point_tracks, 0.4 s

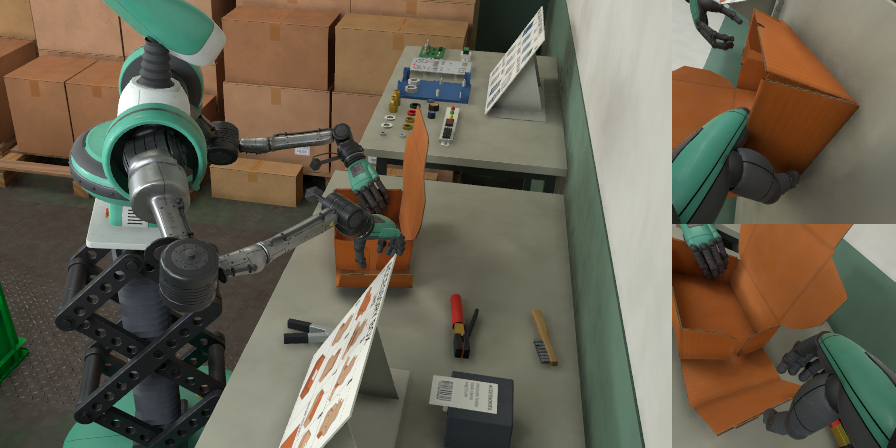R 79 66 1643, 2 75 66, 71 -47 52, 48, tips 15 15 124, 21 74 125, 4 82 125, -13 80 121, -27 84 109. L 102 -32 2029, 50 82 29, 1 -34 94, 5, tips 15 -32 124, 21 -51 125, 4 -53 126, -12 -54 122, -28 -56 109. Base. Camera 993, 2 -87 -49
0: (373.2, 211.0, 1.564)
1: (361.5, 262.4, 1.625)
2: (383.2, 246.5, 1.661)
3: (0.015, 0.015, 0.124)
4: (0.021, 0.074, 0.125)
5: (0.004, 0.082, 0.125)
6: (-0.013, 0.080, 0.121)
7: (-0.027, 0.084, 0.109)
10: (351.6, 172.3, 1.994)
11: (373.9, 209.2, 2.041)
12: (374.3, 212.2, 2.017)
13: (0.015, -0.032, 0.124)
14: (0.021, -0.051, 0.125)
15: (0.004, -0.053, 0.126)
16: (-0.012, -0.054, 0.122)
17: (-0.028, -0.056, 0.109)
base: (0.000, 0.000, 0.000)

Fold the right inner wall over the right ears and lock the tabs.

0: (379.7, 222.3, 1.545)
1: (361.5, 270.1, 1.609)
2: (386.0, 266.5, 1.624)
3: (0.015, 0.019, 0.125)
4: (0.021, 0.070, 0.125)
5: (0.004, 0.073, 0.125)
6: (-0.013, 0.072, 0.121)
7: (-0.028, 0.076, 0.109)
10: (350.6, 176.4, 2.001)
11: (373.5, 213.2, 2.044)
12: (373.7, 215.7, 2.025)
13: (0.017, -0.051, 0.119)
14: (0.020, -0.045, 0.121)
15: (0.005, -0.047, 0.122)
16: (-0.012, -0.051, 0.121)
17: (-0.027, -0.053, 0.109)
